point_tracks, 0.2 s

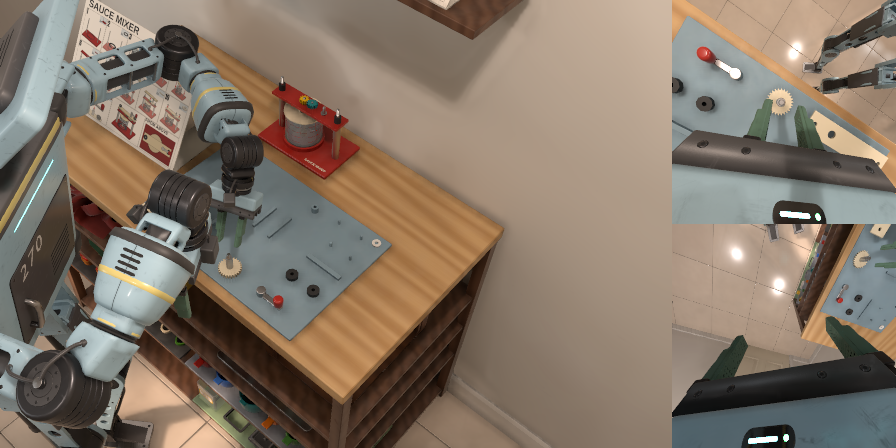R -235 95 1271, -5 63 77, 15 -76 63, 110. L -237 32 1699, -19 88 44, -94 -30 19, 32. Base. Camera 1450, 5 -63 -77
0: (185.7, 235.5, 1.178)
1: (182.4, 313.1, 1.230)
2: (203.3, 249.5, 1.312)
10: (235.3, 188.7, 1.646)
11: (217.3, 233.8, 1.704)
12: (238.8, 240.9, 1.694)
base: (0.000, 0.000, 0.000)

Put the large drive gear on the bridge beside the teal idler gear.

10: (234.6, 198.6, 1.654)
11: (216.7, 243.2, 1.712)
12: (238.2, 250.3, 1.702)
